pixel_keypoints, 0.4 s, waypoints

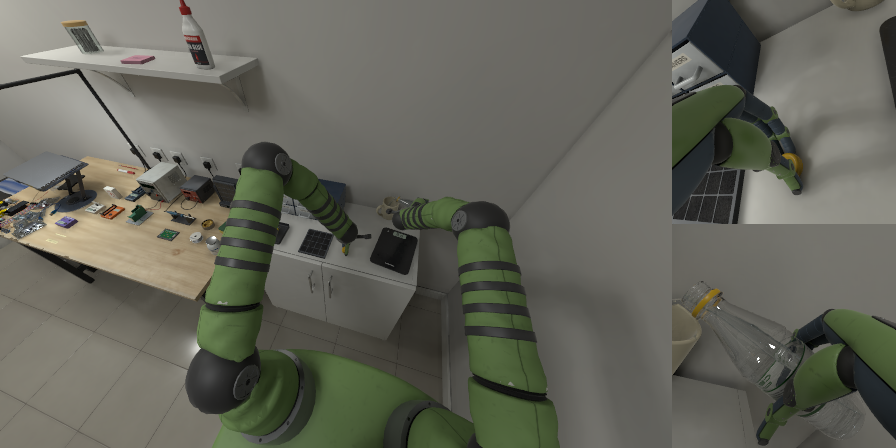R 390 -44 1051, 42 31 85, 52 -85 5, 55, tips 15 -3 146, 22 65 143, 6 67 144. L 45 114 1006, 0 72 70, 6 70 -72, 28, tips 14 -21 147, 23 -63 144, 6 -65 144. Camera 842, 0 -67 -74

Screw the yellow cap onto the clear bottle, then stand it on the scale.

R579469498578492497585475496t500508502i499493498m500497499 L510509500509540506508532495t502490500i499506499m500503499
